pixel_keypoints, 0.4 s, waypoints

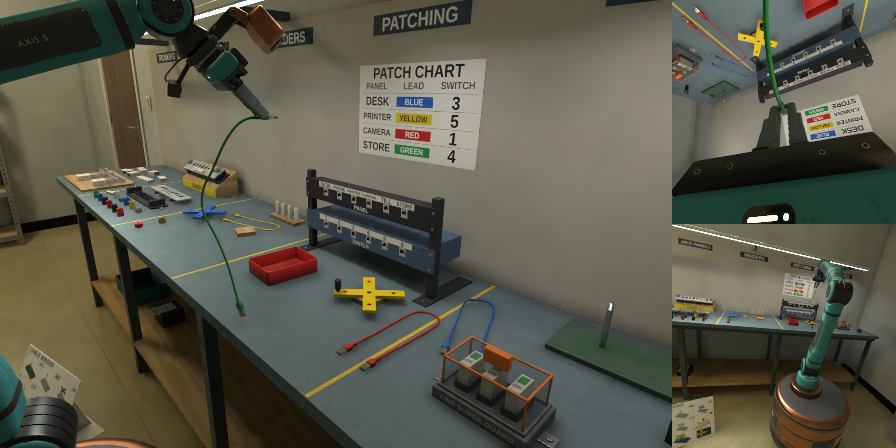R -147 -217 799, 61 60 52, -44 -28 85, 12. Base. Camera 1284, 0 -95 -31

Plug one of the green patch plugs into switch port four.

R388387568432448571429445557 B500500500
